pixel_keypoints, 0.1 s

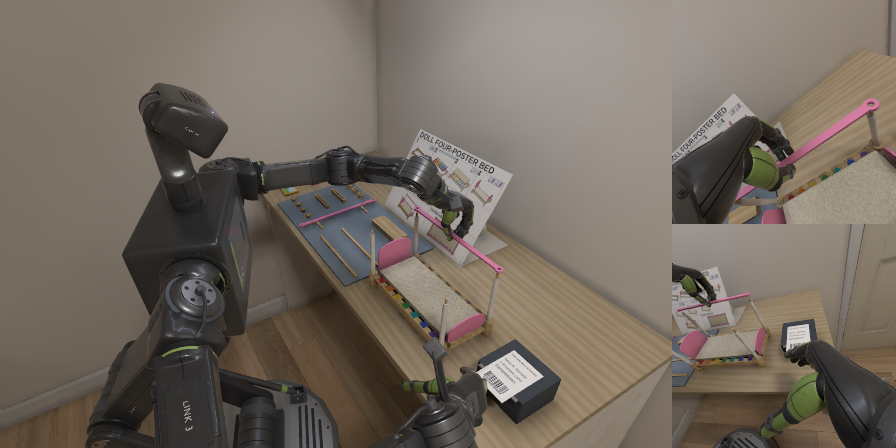R 180 276 736, -28 17 95, 95 -7 29, 96, tips 15 -12 123, 21 106 124, 4 106 125, -13 107 122, -28 104 102. L 290 24 1015, 9 80 60, -89 33 -32, 10, tips 15 -33 124, 24 -58 125, 6 -57 126, -10 -40 63, -21 -39 57. Base. Camera 839, -7 -82 -57

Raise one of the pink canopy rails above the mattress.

R640753500 L621454503613517504620513501t500497499i500501500m500501499r500500500l499500501 B500500500
